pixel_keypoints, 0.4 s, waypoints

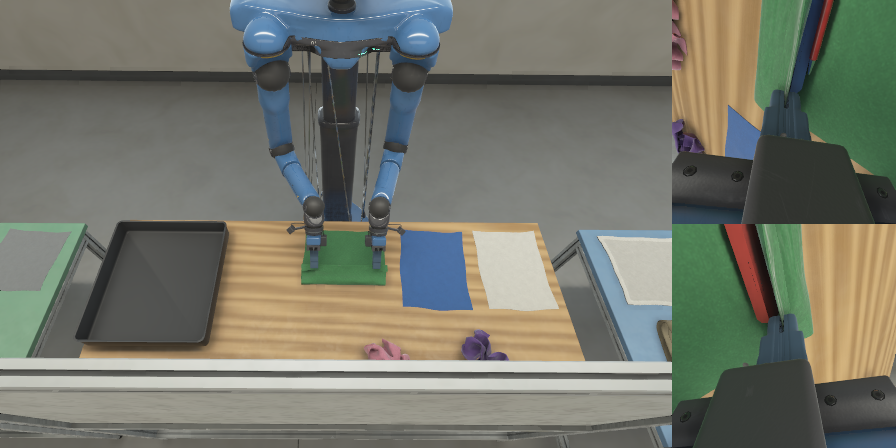R -81 151 1368, -1 95 30, 0 30 -95, 2. L 151 153 1368, -2 95 30, 1 -30 95, 2. Base. Camera 1278, 1 -54 -84

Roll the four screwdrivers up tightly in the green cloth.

R478508514478553504477554512 L541509514539554504539555512 B500500500
